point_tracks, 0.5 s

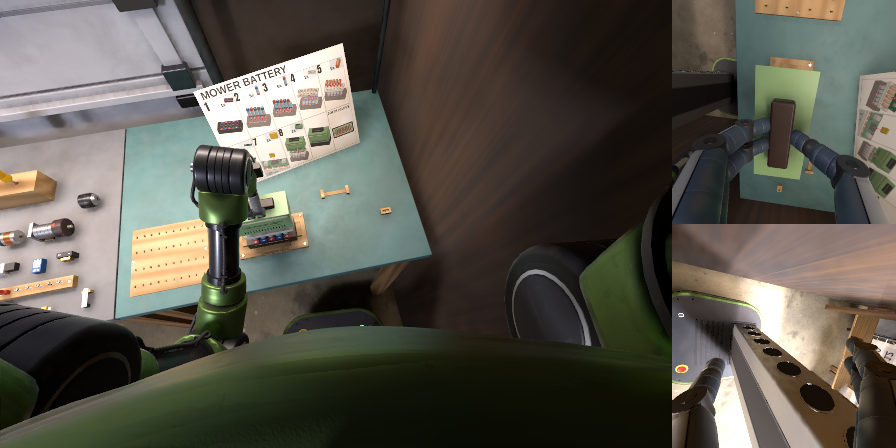R 215 404 807, 12 79 60, 40 52 -76, 126, tips 0 -75 145, 12 74 147, -12 74 147. L -187 -50 711, 2 43 90, -21 -88 43, 18, tips 0 14 144, 12 -21 146, -12 -21 146. Base. Head -7 68. Camera 1722, 0 -37 -93
0: (418.2, 351.8, 0.734)
1: (400.7, 352.7, 0.862)
2: (434.1, 402.5, 0.751)
3: (0.000, -0.075, 0.145)
4: (0.012, 0.074, 0.147)
5: (-0.012, 0.074, 0.147)
10: (239.1, 171.6, 0.603)
11: (253.8, 194.9, 0.719)
12: (255.5, 208.7, 0.703)
13: (0.000, 0.014, 0.144)
14: (0.012, -0.021, 0.146)
15: (-0.012, -0.021, 0.146)
base: (0.000, 0.000, 0.000)
head: (-0.120, 1.191)

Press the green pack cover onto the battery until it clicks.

0: (418.1, 351.8, 0.734)
1: (400.7, 352.8, 0.862)
2: (434.1, 402.5, 0.752)
10: (240.5, 173.9, 0.611)
11: (255.1, 199.4, 0.724)
12: (256.1, 207.7, 0.714)
13: (0.000, -0.008, 0.133)
14: (0.012, 0.000, 0.138)
15: (-0.012, -0.001, 0.138)
head: (-0.121, 1.189)
